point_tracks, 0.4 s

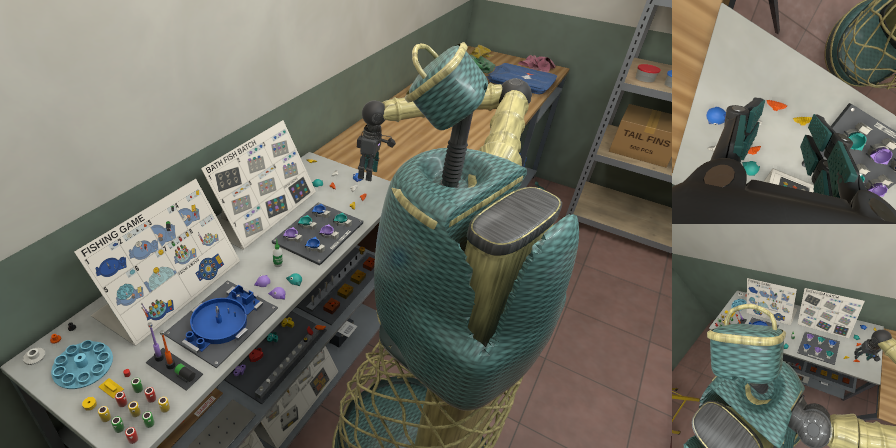R 118 -195 1905, -6 79 60, -35 55 -76, 60. Camera 1137, 3 -79 -61
0: (370.3, 141.3, 1.833)
1: (370.2, 165.2, 1.935)
2: (363.7, 175.4, 1.875)

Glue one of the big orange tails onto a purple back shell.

0: (369.9, 156.6, 1.882)
1: (370.7, 178.9, 1.985)
2: (364.5, 189.6, 1.925)
